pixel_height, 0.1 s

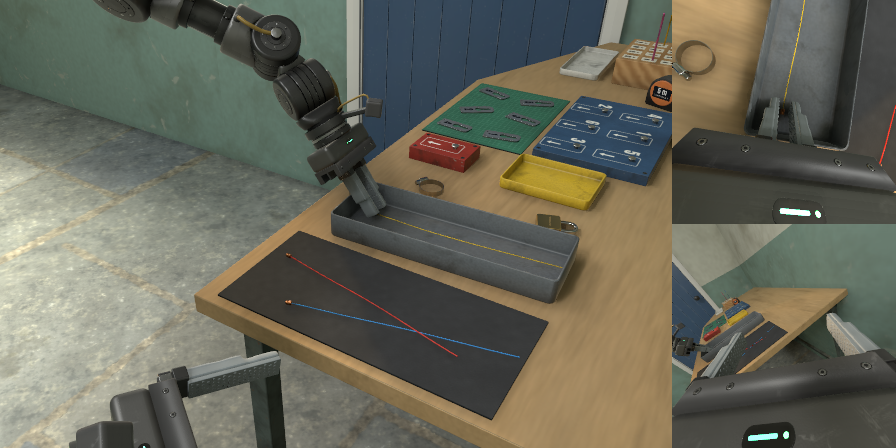R -38 395 331, 90 9 43, 41 19 -89, 110. L 52 537 886, 51 81 -30, -51 0 -86, 15. Camera 556, -1 54 84, 100 1 0

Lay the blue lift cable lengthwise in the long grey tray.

R291427161 L371192043500499499507
